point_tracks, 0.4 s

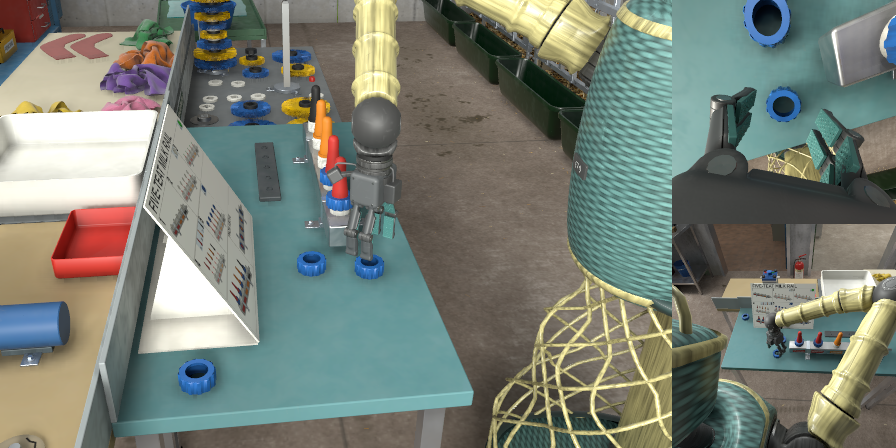R 65 29 1247, -1 87 50, 50 -43 75, 78. Base. Camera 717, 2 -87 -50
0: (372.5, 180.7, 1.188)
1: (357.4, 250.6, 1.211)
2: (381.8, 227.4, 1.284)
base: (0.000, 0.000, 0.000)

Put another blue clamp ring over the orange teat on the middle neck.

0: (372.3, 183.4, 1.190)
1: (357.2, 253.2, 1.212)
2: (381.5, 230.0, 1.286)
